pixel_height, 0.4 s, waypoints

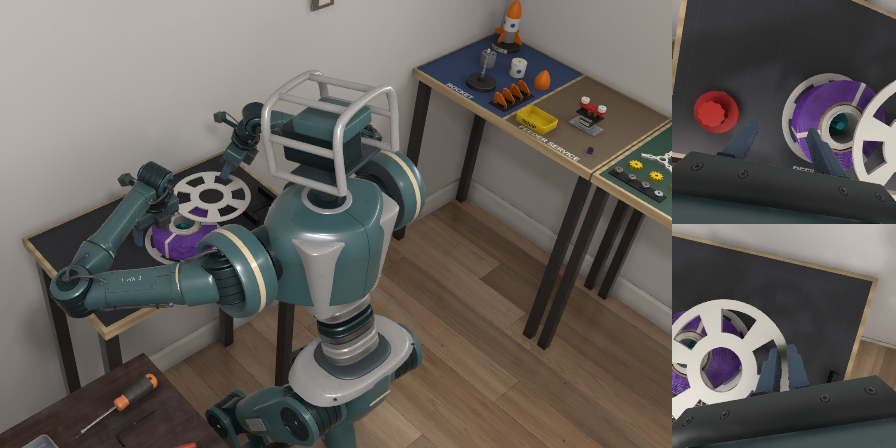R -182 1290 1647, -37 92 12, 32 0 95, 11. L -333 1300 1408, -14 97 21, 71 -5 70, 65. Base. Camera 1393, 5 66 75, 100 -8 0

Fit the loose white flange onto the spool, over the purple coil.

R201176112501501501497 L130252076488469487500 B500500500
